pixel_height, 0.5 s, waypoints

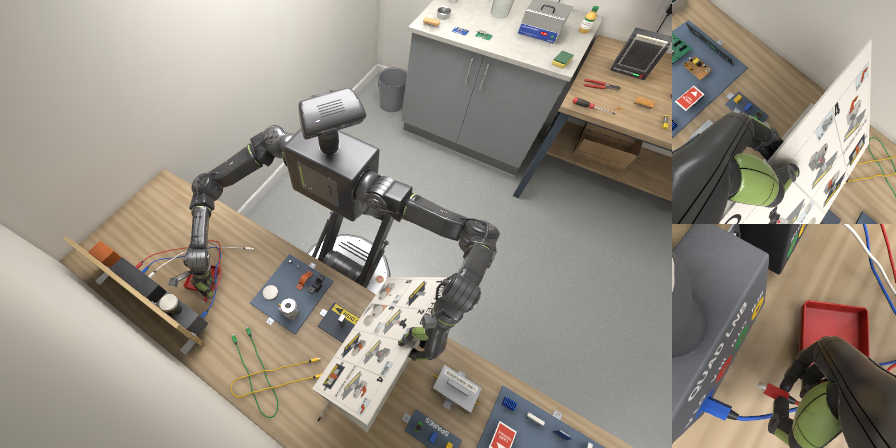R -545 1304 503, 29 83 -48, -70 52 49, 2, tips 18 34 107, 19 55 109, 7 46 62, -10 44 55, -22 42 50. L 119 960 242, -67 72 19, -30 -50 81, 0, tips 22 -46 121, 23 -59 124, 6 -52 122, -10 -43 56, -22 -42 51. Base. Camera 1364, -5 85 53, 100 5 0

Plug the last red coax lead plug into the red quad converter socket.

R200305065500501499498t500514492i504482486m500500499r500500500l500501499 L403342405500501501501t497460467i496526486m499518487r500499500l501501501 B500500500
